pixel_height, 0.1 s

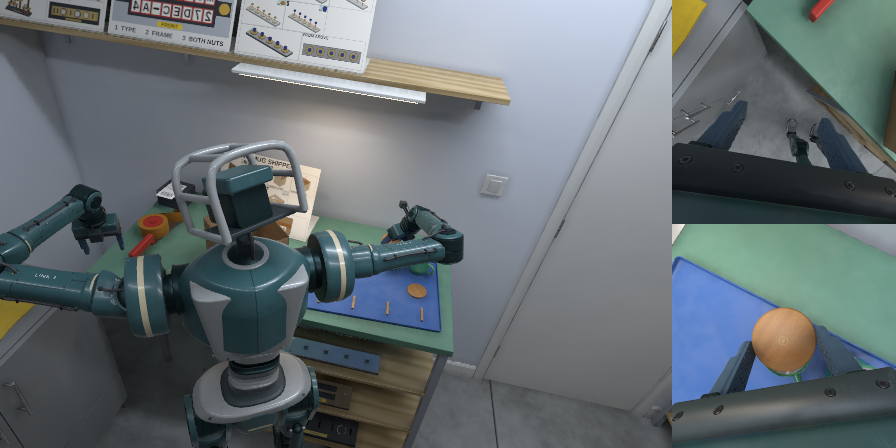R 311 982 1265, -25 87 42, 86 0 52, 71. L -607 873 982, -6 98 20, 95 0 32, 83. Base. Camera 1104, 6 59 81, 100 -10 0

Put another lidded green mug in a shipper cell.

R392245106500500500492 L104247231 B500500500
